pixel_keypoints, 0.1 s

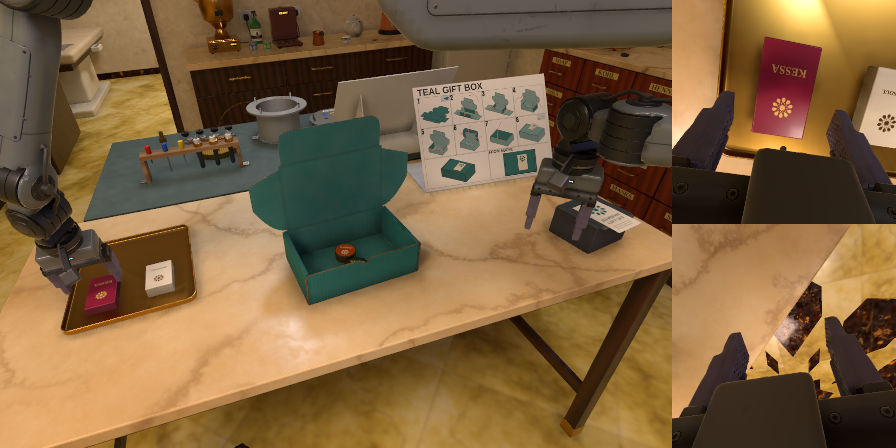R 405 4 748, 4 82 57, 87 25 -42, 70. L -497 113 816, -6 63 77, 94 -23 26, 84. Base. Camera 1402, -4 -82 -57

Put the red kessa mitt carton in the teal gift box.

R733415500 L231531503286573502230592503 B500500500
